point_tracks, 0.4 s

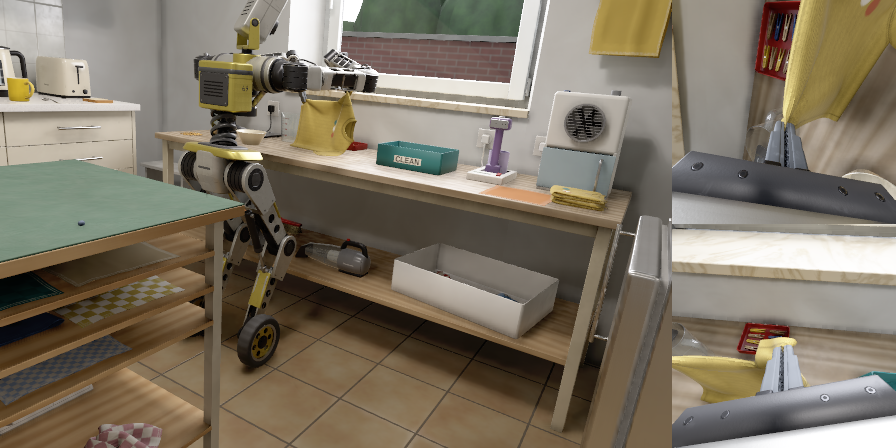R 51 -614 2302, 31 40 86, 94 -2 -33, 3. L -155 -604 2432, 20 72 66, -49 66 -57, 2. Base. Camera 1121, 8 -96 -28
0: (338.0, 71.4, 2.198)
1: (343.8, 88.9, 2.306)
2: (348.5, 88.4, 2.298)
10: (296.5, 75.0, 2.352)
11: (301.6, 99.0, 2.425)
12: (304.0, 96.6, 2.438)
base: (0.000, 0.000, 0.000)

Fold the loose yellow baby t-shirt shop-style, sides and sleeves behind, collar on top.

0: (339.4, 62.9, 2.190)
1: (346.8, 79.2, 2.298)
2: (351.1, 78.6, 2.290)
10: (298.3, 67.2, 2.341)
11: (304.8, 90.2, 2.422)
12: (306.9, 87.7, 2.432)
